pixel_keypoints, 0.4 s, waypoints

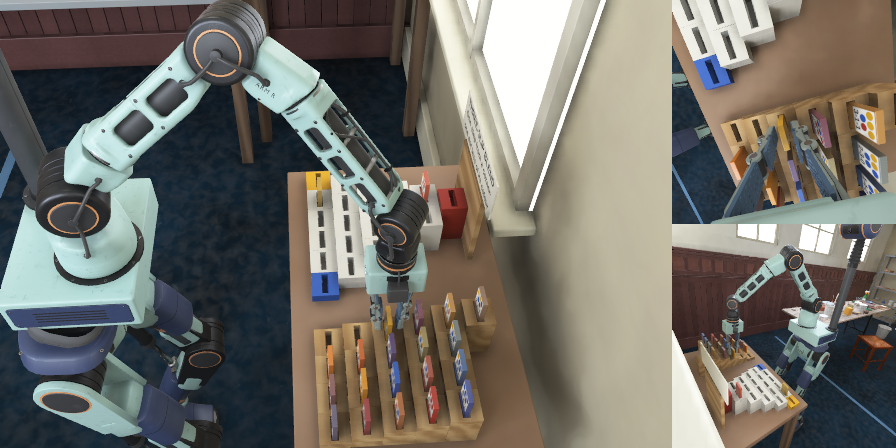R 95 168 1229, 0 63 78, 100 -5 4, 26. Base. Camera 1153, 0 -63 -78

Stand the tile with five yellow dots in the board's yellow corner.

R556583501546639501557638500 B500500500
